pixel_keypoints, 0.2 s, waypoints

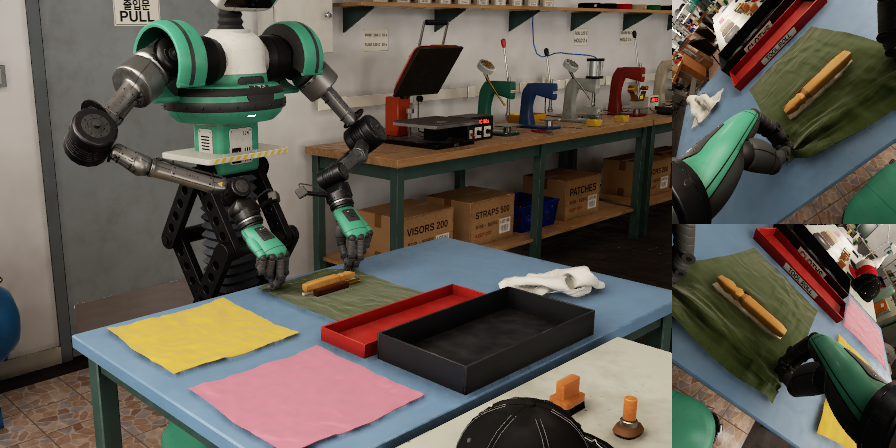R -141 135 1732, -3 96 29, 75 22 -62, 0, tips 15 51 120, 23 53 124, 5 49 122, -10 43 56, -22 42 51. L 28 98 1871, -4 96 28, -55 -26 79, 0, tips 16 -48 121, 23 -53 124, 6 -50 122, -10 -43 56, -22 -42 51. Base. Camera 555, -1 -97 -23

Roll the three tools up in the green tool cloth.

R444506487435577493441583494t504515492i498490496m500494497r500499500l501499501 L520482486509547494516554492t503484492i498511495m500505496r500501500l500500500
